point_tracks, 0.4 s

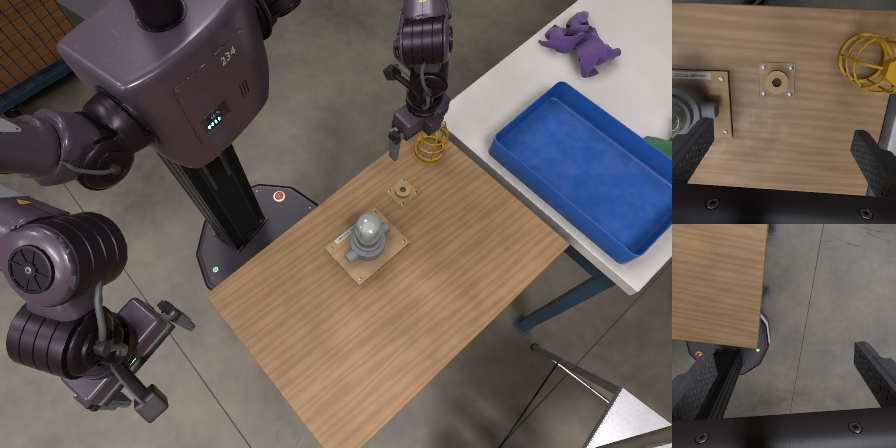R -240 180 612, 4 39 92, -60 75 -29, 110. L 172 -184 1012, 3 39 92, 79 -57 22, 110. Base. Camera 1095, -4 -39 -92
0: (109.2, 346.8, 0.502)
1: (187.3, 319.7, 0.631)
2: (117.3, 401.6, 0.594)
10: (421.5, 104.3, 0.902)
11: (435.9, 123.3, 1.026)
12: (391.2, 154.9, 0.998)
base: (0.000, 0.000, 0.000)

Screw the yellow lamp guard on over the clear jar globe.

0: (109.4, 345.8, 0.502)
1: (187.4, 319.0, 0.631)
2: (117.3, 400.9, 0.593)
10: (439.7, 84.1, 0.959)
11: (431.1, 95.6, 1.094)
12: (430.8, 142.5, 1.045)
